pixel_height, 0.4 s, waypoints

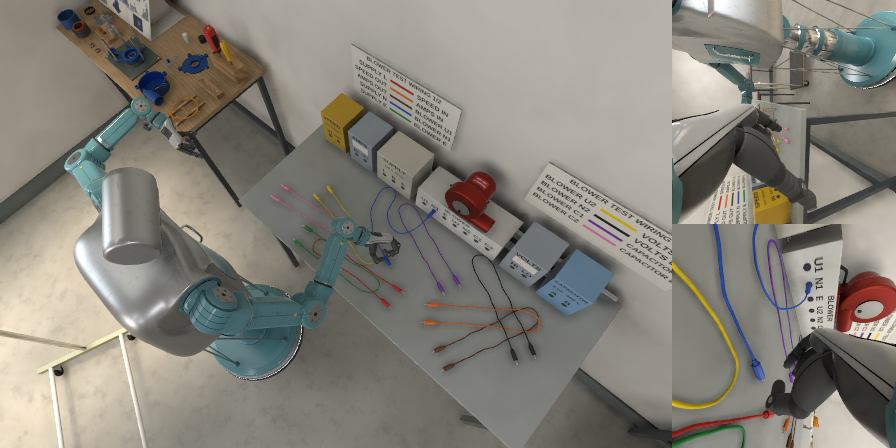R 43 1315 453, 27 77 -58, 91 0 42, 13, tips 18 27 107, 17 66 108, 6 43 74. L -666 1213 910, 60 77 23, -36 0 93, 72, tips 15 12 123, 15 -105 124, 6 -44 74. Base. Camera 1358, -10 91 41, 99 11 0

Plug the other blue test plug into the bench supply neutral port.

R388263000499500501501t500500500i500500500m500500500 L196144145500500500499t500500500i500500500m500500500 B500500500
